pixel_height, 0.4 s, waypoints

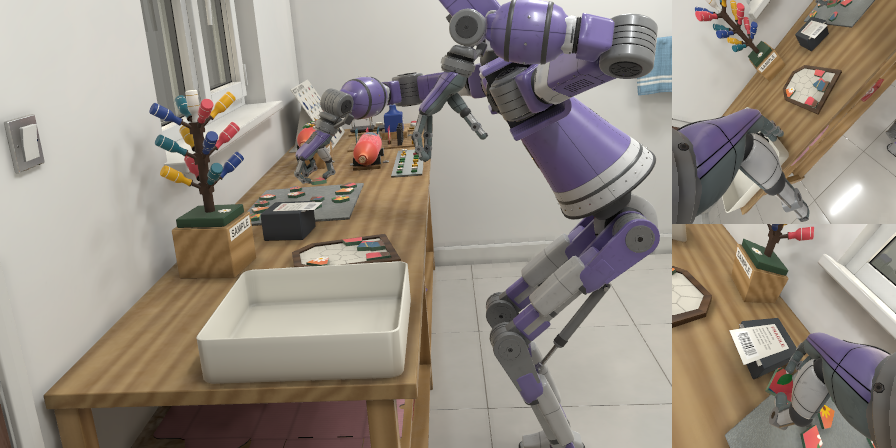R -99 445 2020, 9 100 3, -94 9 -33, 21, tips 17 22 107, 17 70 108, 6 46 63, -10 43 56. L 203 276 1469, 25 94 -22, 91 -30 -28, 96, tips 15 12 123, 21 -106 124, 4 -106 125, -12 -107 122. Base. Camera 560, -3 27 96, 99 11 0

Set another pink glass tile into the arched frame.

R322192115501540500485t500510496i502490496m500500500r500500500 L453143285 B500500500
